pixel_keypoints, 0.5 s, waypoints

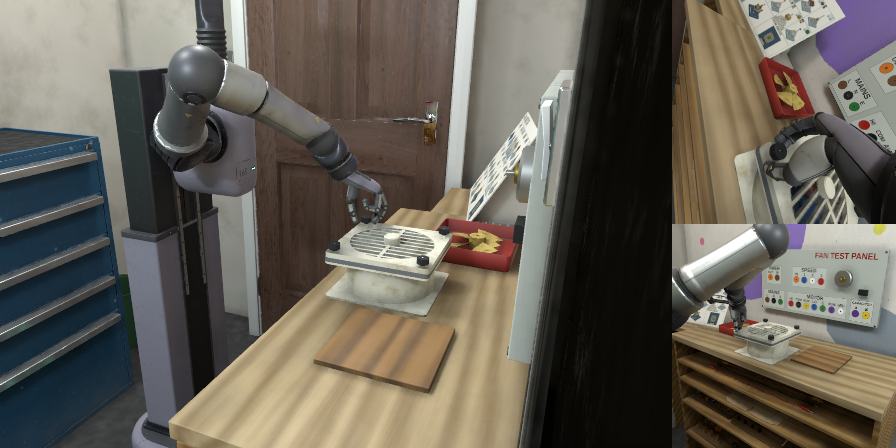R 63 -13 1126, -1 94 34, 99 -4 16, 27, tips 13 20 104, 20 59 106, 6 59 105, -8 34 55. Base. Camera 463, 0 -94 -33

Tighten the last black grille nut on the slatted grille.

R530408501522494485535484515t500500500i500500500m500500500r500500500 B500500500
